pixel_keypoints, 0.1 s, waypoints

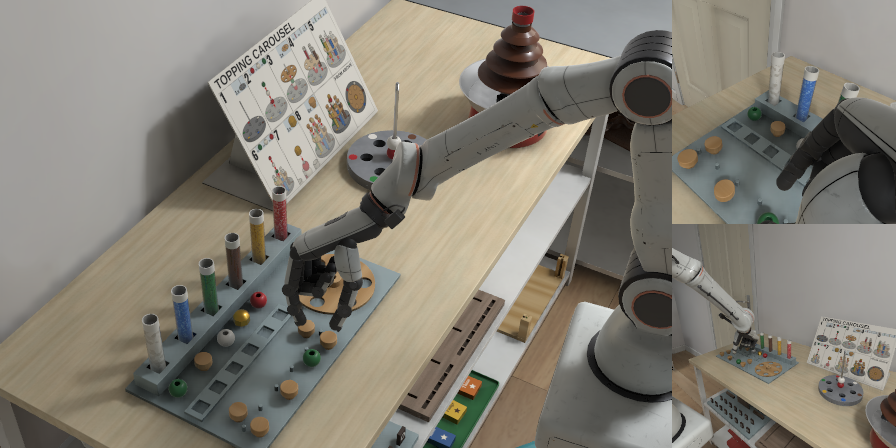R -29 154 1621, -8 97 25, -98 -12 14, 21, tips 22 37 177, 21 96 178, 9 62 105, -14 57 94, -30 55 85. Base. Camera 1290, 0 -76 -66

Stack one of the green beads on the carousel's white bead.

R485564509493669509466664509t500500500i500499500m500500500r500500500l500500500 B500500500
